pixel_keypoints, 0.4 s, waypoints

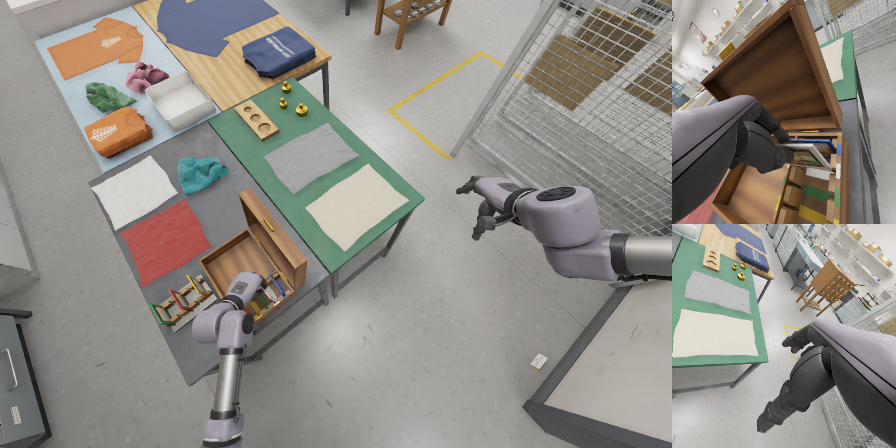R 310 -28 599, 0 41 91, -3 -91 41, 96, tips 15 -12 123, 26 105 124, 5 106 125, -16 106 122, -40 102 103. L -236 204 824, 6 30 95, -25 93 -27, 0, tips 15 -40 124, 21 -52 125, 5 -45 62, -12 -43 55, -28 -40 51. Base. Camera 1772, 0 -41 -91

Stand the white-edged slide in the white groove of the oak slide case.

R662437500 L413592515425600513427590513t506483493i499517493m500500500r500500500l500500500 B500500500
